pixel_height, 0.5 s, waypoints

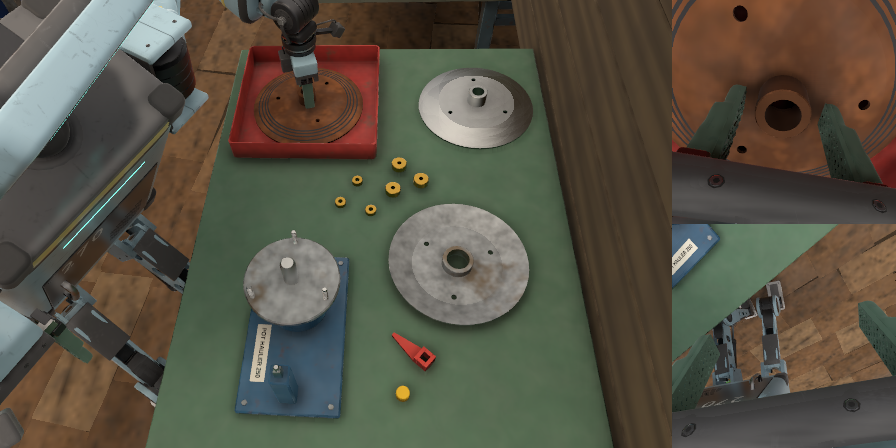R -329 527 144, 0 100 0, -49 0 -87, 110. L -114 835 900, 0 100 0, 23 0 -97, 58. Base. Camera 882, -5 84 55, 100 6 0

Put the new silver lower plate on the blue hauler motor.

R034403355500500500500 L332078085 B500500500
